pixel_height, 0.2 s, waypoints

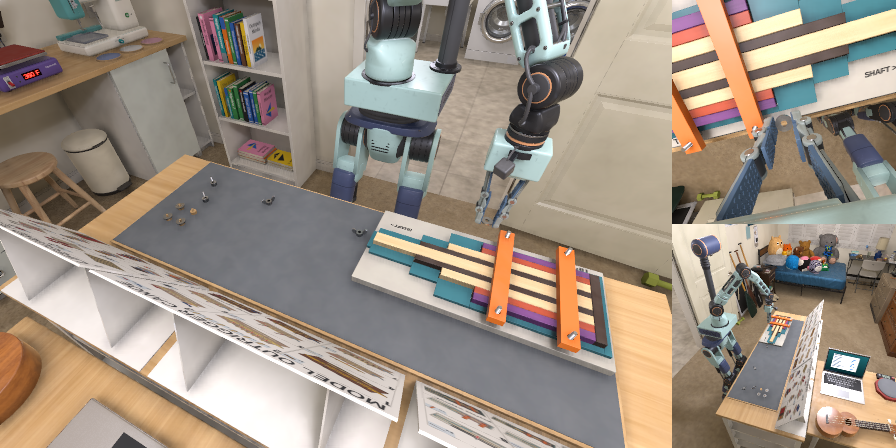R 324 487 512, -1 100 0, -91 -1 41, 23. Base. Camera 610, -1 71 71, 100 1 0

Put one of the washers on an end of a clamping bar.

R513221113499501499477 B500499500
